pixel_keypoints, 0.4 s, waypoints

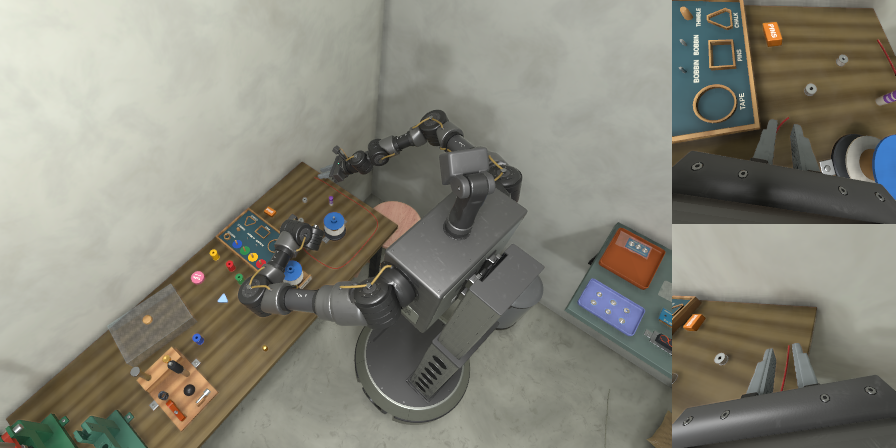R -58 -216 1719, -77 12 63, 28 -82 50, 24. L -135 47 1560, -25 0 97, 88 -42 23, 20. Base. Camera 1392, -3 -53 -85

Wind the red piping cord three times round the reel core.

R503421521481434522483425518 L468520526 B500500500
